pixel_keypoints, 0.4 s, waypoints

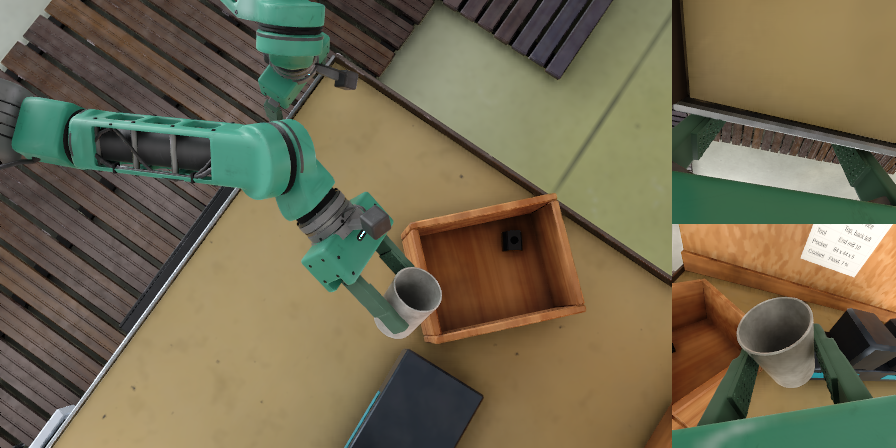R 89 101 854, 66 72 22, -46 62 -64, 54. L -61 -210 1134, -2 15 99, -57 81 -13, 104. Camera 2065, 1 -15 -99

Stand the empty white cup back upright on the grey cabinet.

R400532556477612540440665575 L458259500438347500483255500
